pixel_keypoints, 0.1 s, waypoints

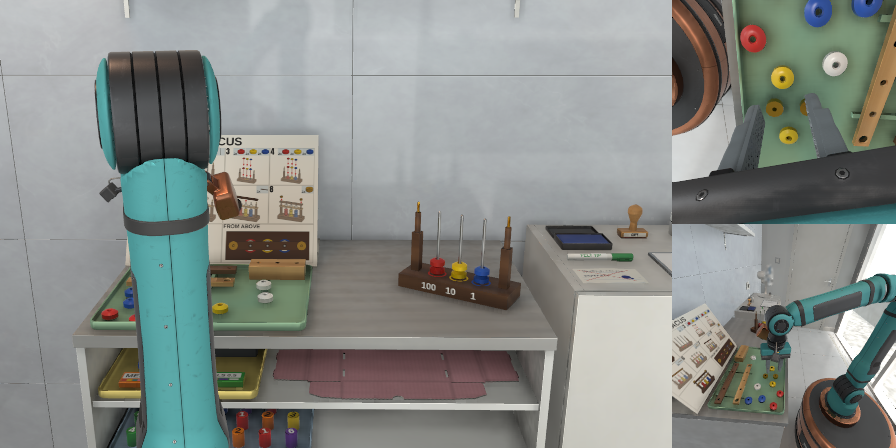R -315 68 1358, 1 95 31, -26 -30 92, 38. Camera 599, 0 -95 -31

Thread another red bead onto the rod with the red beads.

R270504503275606502279588503
